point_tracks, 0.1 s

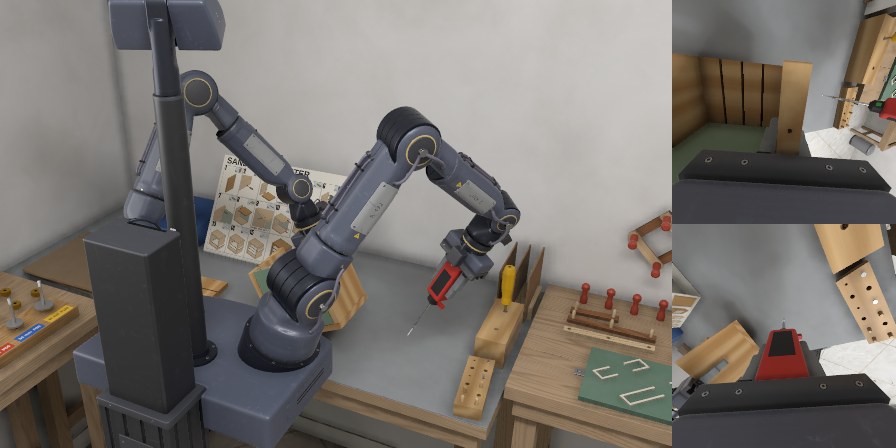R 240 135 1579, -42 72 54, 52 69 -51, 42. L -6 118 1689, 40 89 22, 81 -23 -54, 15. Base. Camera 1019, 0 -90 -43
0: (471.7, 245.4, 1.513)
1: (435.0, 273.6, 1.594)
2: (451.7, 293.9, 1.563)
10: (311.6, 227.8, 1.662)
11: (338.3, 271.1, 1.680)
12: (326.5, 274.0, 1.698)
base: (0.000, 0.000, 0.000)

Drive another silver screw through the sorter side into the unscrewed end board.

0: (468.4, 251.6, 1.529)
1: (427.8, 272.2, 1.611)
2: (435.9, 291.6, 1.583)
10: (291.2, 221.6, 1.683)
11: (321.9, 261.8, 1.692)
12: (315.9, 264.9, 1.703)
